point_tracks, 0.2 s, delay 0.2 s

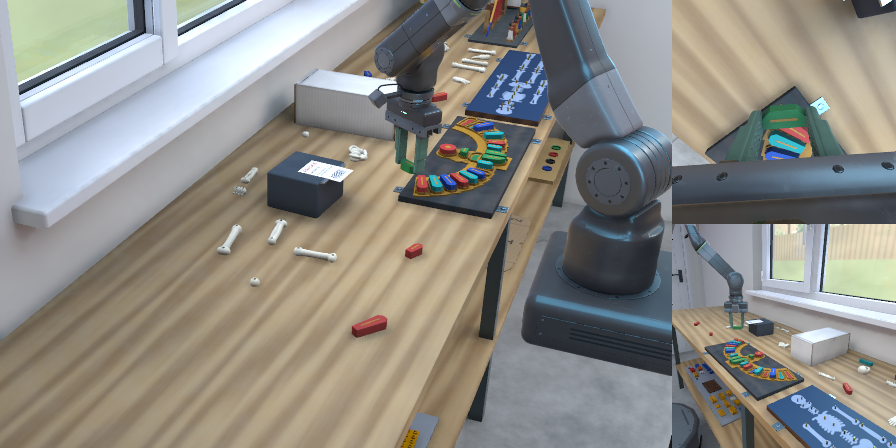R 143 -121 1832, -4 89 46, -60 -39 70, 43. Base. Camera 833, 3 -88 -47
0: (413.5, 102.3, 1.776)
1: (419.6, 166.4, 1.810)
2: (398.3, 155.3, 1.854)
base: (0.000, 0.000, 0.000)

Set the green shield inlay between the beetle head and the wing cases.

0: (446.4, 88.2, 1.854)
1: (443.2, 149.9, 1.887)
2: (439.2, 139.1, 1.935)
